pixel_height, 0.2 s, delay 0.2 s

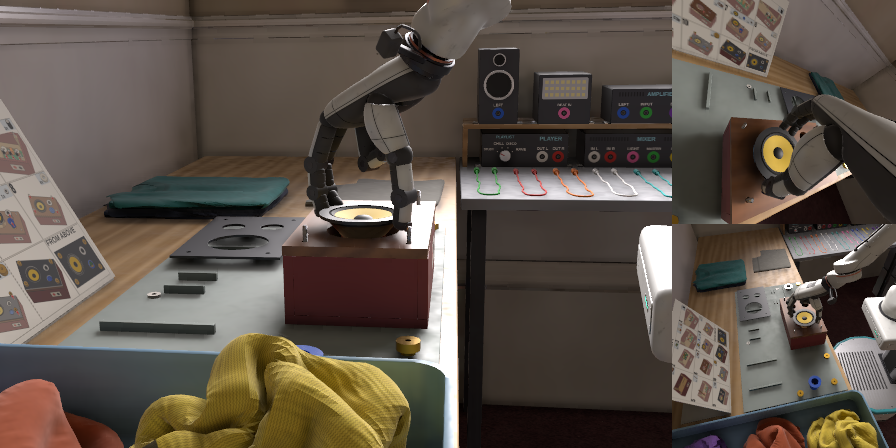R 28 211 995, -1 100 1, -72 -2 69, 100, tips 22 2 177, 34 124 178, 9 123 178, -14 61 79, -31 59 72. Base. Camera 347, 0 23 97, 100 2 0

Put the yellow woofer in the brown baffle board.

R361211129500500500485t502533499i497484499m500483498r500500500l501500500 B500500500
